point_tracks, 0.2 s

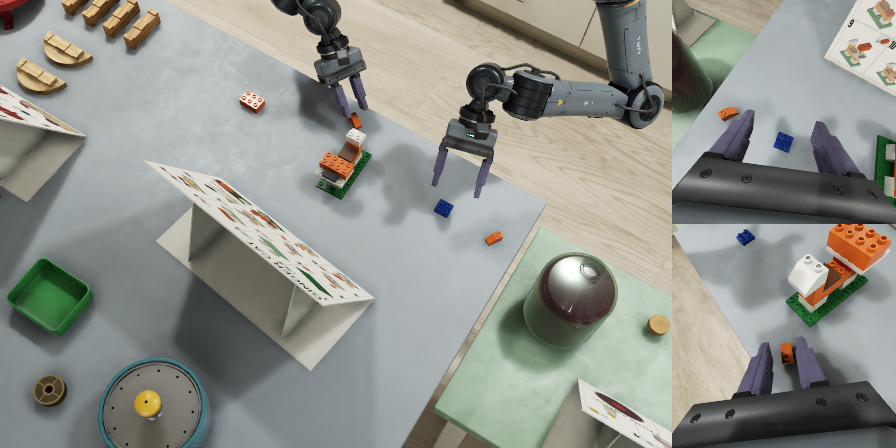R 39 -251 1737, 32 86 40, -87 43 -22, 32. L 238 -76 1582, -22 92 33, -95 -28 13, 74. Camera 1484, 0 -45 -89
0: (335.3, 54.6, 1.689)
1: (363.5, 102.2, 1.743)
2: (342.8, 111.7, 1.731)
10: (472.7, 125.9, 1.543)
11: (432.8, 177.8, 1.589)
12: (479.0, 190.7, 1.576)

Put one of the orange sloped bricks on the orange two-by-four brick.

0: (337.2, 62.1, 1.696)
1: (365.4, 108.9, 1.750)
2: (344.9, 118.6, 1.739)
10: (472.8, 126.0, 1.543)
11: (432.9, 177.9, 1.588)
12: (479.0, 190.8, 1.576)
